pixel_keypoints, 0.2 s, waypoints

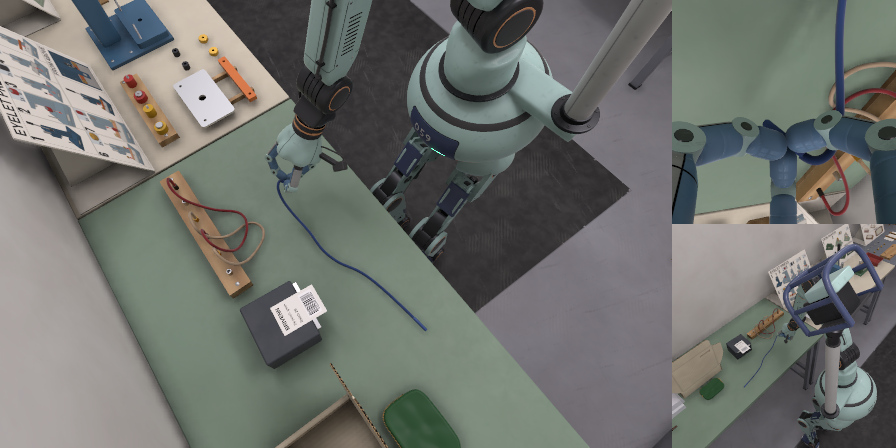R -108 -91 903, -35 59 73, -75 29 -60, 2, tips 0 -7 130, 11 4 133, -7 4 132. Base. Camera 856, -4 -40 -91

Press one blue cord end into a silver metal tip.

R448361519433421511423423504t500511492i482492482m520490481 B500500500
